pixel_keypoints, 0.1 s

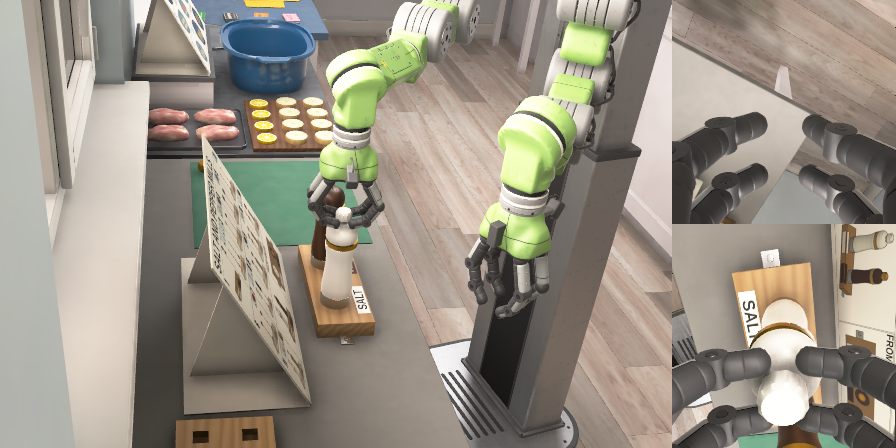R 12 -2 1359, -8 85 52, -99 -3 -10, 13, tips 18 -14 131, 18 14 131, -18 14 131, -18 -14 131. L 231 104 1142, -7 85 52, 60 45 -66, 21, tips 18 18 147, 18 -18 147, -18 -18 146, -18 18 147. Base. Camera 887, 8 -85 -51

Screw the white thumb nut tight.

R512401500517498500494497500t500500500i500500500m500501500r500499500 L679500500675621499651597501t500500500i500500499m500501500r500500500 B500500500
